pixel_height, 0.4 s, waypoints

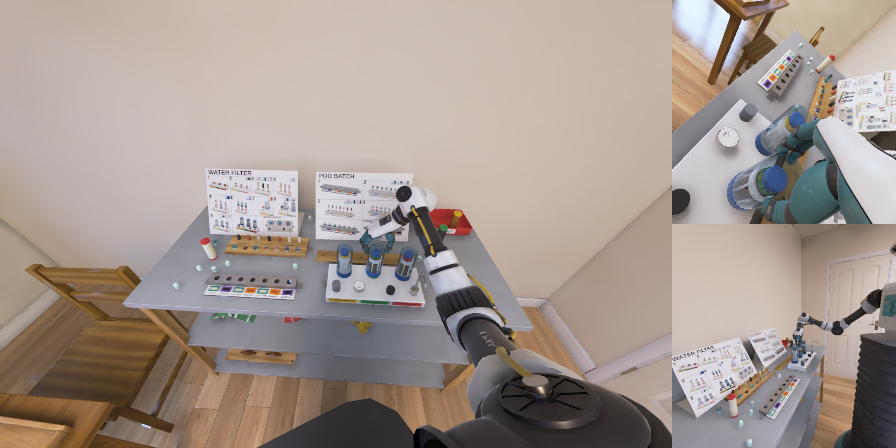R 138 561 528, 0 100 1, -100 0 3, 49, tips 16 15 124, 24 78 125, 5 78 125, -10 43 56, -22 41 51. Base. Head -22 40. Camera 723, 0 64 76, 100 0 0

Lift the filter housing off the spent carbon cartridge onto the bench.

R380227260500553500485t502535490i498481497m500481495r500500500l501499501 B500500500 E500500
